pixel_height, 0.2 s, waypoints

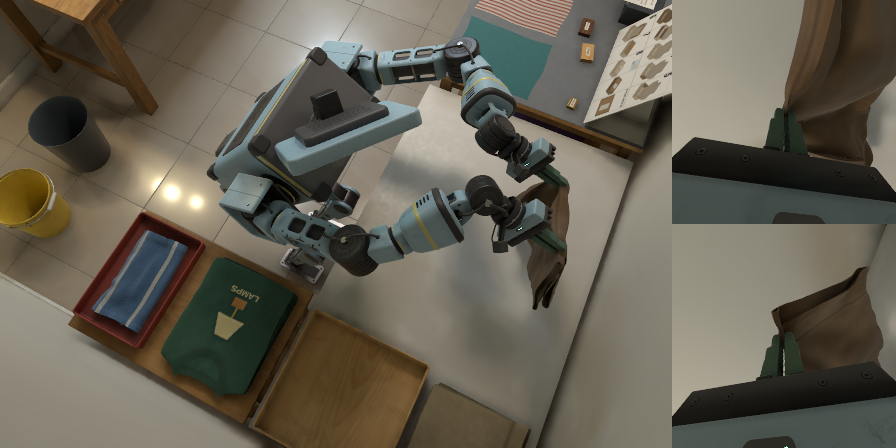R 440 1092 377, 81 41 -42, -50 86 -12, 5. L 503 1167 569, 81 41 -43, -49 86 -11, 4. Base. Camera 1543, -4 93 37, 100 4 0

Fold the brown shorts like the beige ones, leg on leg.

R567249454494497493495 L566187370494497494496 B500500500
